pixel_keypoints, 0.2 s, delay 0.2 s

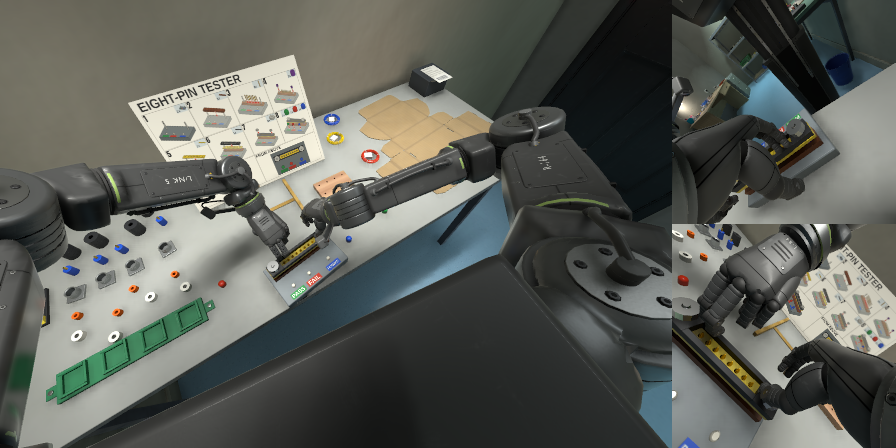R -49 10 628, 0 52 85, -73 -58 36, 29, tips 29 25 102, 20 67 105, 6 67 105, -8 34 55, -18 32 49. L -154 59 604, 1 52 86, -71 -60 37, 42, tips 13 -12 105, 20 -67 105, 5 -67 105, -8 -34 55, -18 -33 50. Base. Camera 1434, 0 -51 -86

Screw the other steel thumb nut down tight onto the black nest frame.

R478465497490517495475498499t469493499i500500500m500500500r500500500l500500500 L425498509431525505444546511t500501500i500500501m502500502r500500499l500500500 B500500500
